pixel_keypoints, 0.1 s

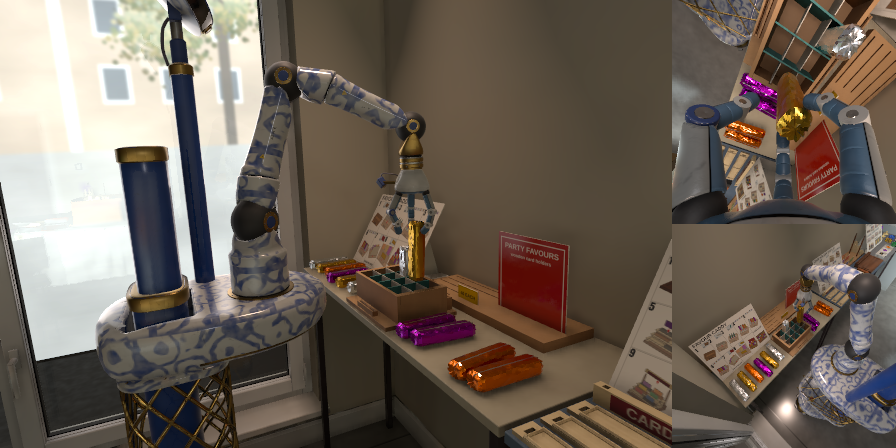R 197 8 1033, 5 98 17, 93 -11 36, 54, tips 0 -40 147, 30 16 148, -28 15 148. Base. Camera 449, -5 -98 -18

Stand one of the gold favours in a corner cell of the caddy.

R575434501567505503586501498t500500500i494499499m505499499 B500500500
